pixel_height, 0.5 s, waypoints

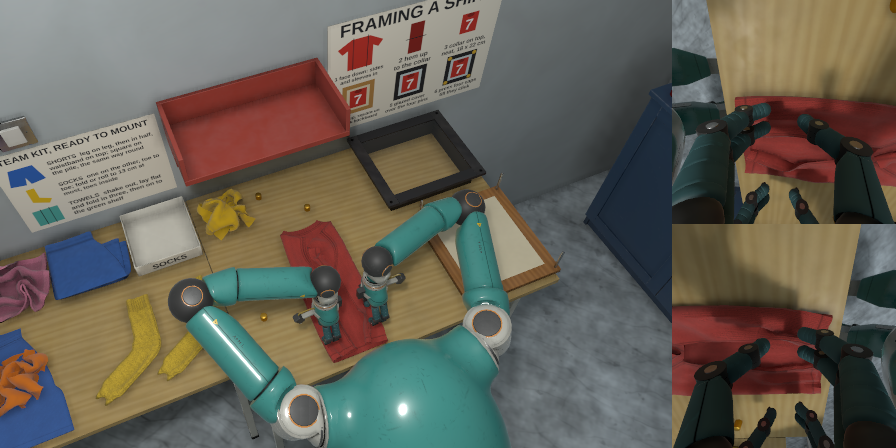R 108 1422 756, 0 100 -1, 42 -1 -91, 30, tips 0 -24 146, 12 23 147, -12 23 147. L -13 1426 704, 0 100 -1, -40 1 91, 29, tips 0 24 146, 12 -22 147, -12 -23 147. Base. Camera 1491, 1 81 59, 100 -1 0

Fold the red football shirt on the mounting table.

R370309069500500500499t500500500i500501500m500501500 L324328065500500500501t500500500i500500500m500500500 B475501499
